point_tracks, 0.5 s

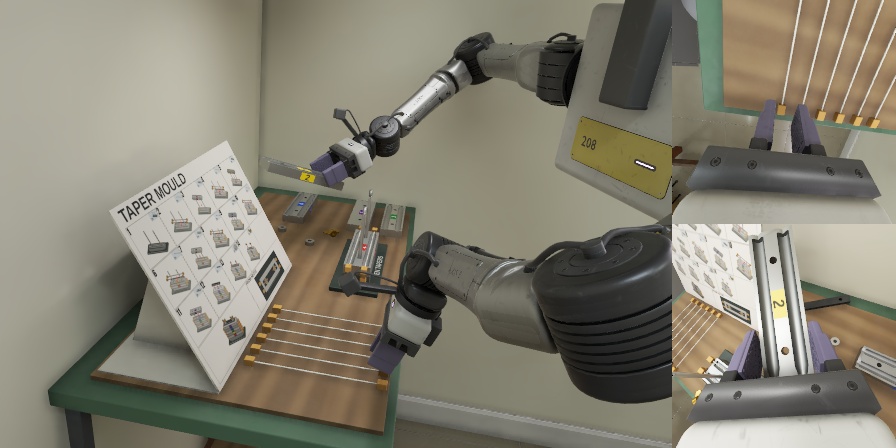R -29 -116 1190, -83 51 -22, -45 -37 81, 56. L 70 196 781, -41 82 40, 17 -37 91, 23. Base. Camera 542, 8 -92 -38
0: (365.4, 146.5, 1.217)
1: (329.7, 176.8, 1.159)
2: (315.3, 167.1, 1.221)
10: (420.7, 293.1, 0.732)
11: (383.5, 346.1, 0.801)
12: (381.0, 363.3, 0.761)
base: (0.000, 0.000, 0.000)

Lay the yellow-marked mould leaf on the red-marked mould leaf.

0: (358.0, 129.6, 1.211)
1: (347.6, 171.2, 1.146)
2: (322.0, 164.9, 1.175)
10: (420.2, 292.8, 0.733)
11: (383.1, 345.9, 0.801)
12: (380.5, 363.0, 0.761)
